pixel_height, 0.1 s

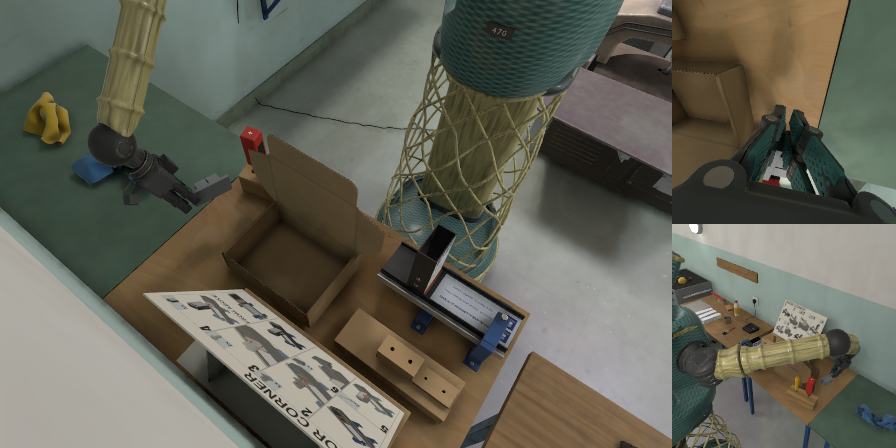R -358 840 599, 35 94 8, -60 15 78, 9. Base. Camera 988, 0 84 54, 100 0 0

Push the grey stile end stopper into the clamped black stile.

R191179189501469501491 B500500500
